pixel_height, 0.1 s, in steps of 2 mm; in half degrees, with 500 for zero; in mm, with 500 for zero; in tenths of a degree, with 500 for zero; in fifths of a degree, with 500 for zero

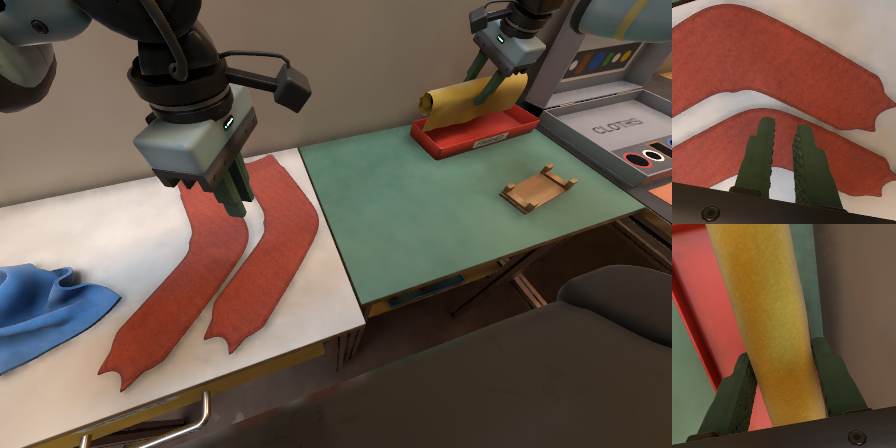R 300 259 551, -10 97 23, -37 -25 89, 42. L -120 230 207, -1 100 0, -17 0 -99, 16. Base. Head -18 54. Camera 1186, 0 80 59, 100 0 0

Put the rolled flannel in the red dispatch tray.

R481090460500500500494 L238199478 B500500500 E500499
